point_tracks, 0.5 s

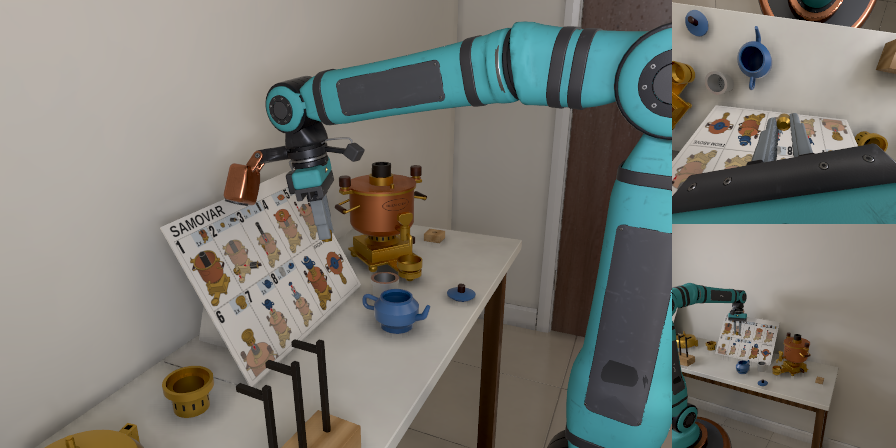R -19 10 1007, 20 93 29, -15 33 -93, 18. Camera 564, -4 -94 -33
0: (309.9, 163.6, 0.971)
1: (326.1, 225.3, 1.024)
2: (322.5, 232.5, 0.989)

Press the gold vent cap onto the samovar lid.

0: (348.0, 135.0, 1.106)
1: (362.5, 192.6, 1.145)
2: (354.2, 196.4, 1.123)
